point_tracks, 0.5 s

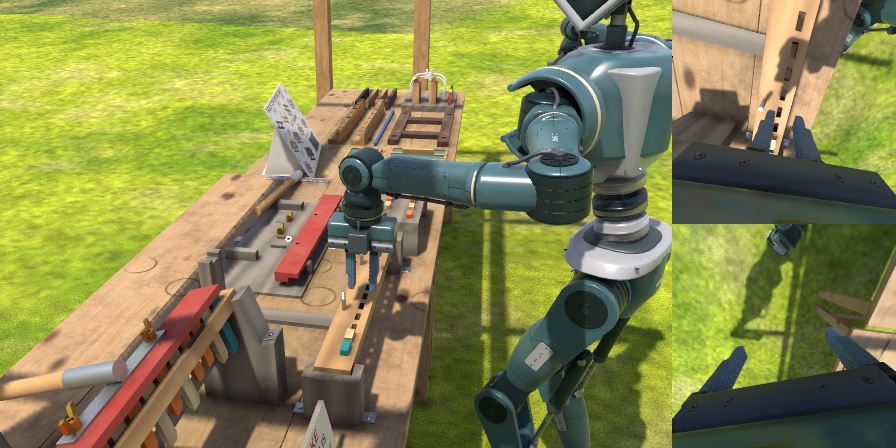R 636 -329 1678, 4 90 42, -99 9 -10, 110. L 46 101 1057, 2 90 43, 97 8 -22, 26. Base. Camera 703, -3 -90 -43
0: (569.2, 60.8, 1.627)
1: (585.8, 103.1, 1.685)
2: (541.3, 106.3, 1.671)
10: (361.7, 218.5, 1.006)
11: (374.4, 282.1, 1.052)
12: (348.7, 279.3, 1.062)
base: (0.000, 0.000, 0.000)

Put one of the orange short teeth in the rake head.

0: (569.2, 60.7, 1.627)
1: (585.8, 103.1, 1.685)
2: (541.3, 106.3, 1.671)
10: (382.7, 183.3, 1.141)
11: (393.4, 240.8, 1.188)
12: (370.4, 238.8, 1.198)
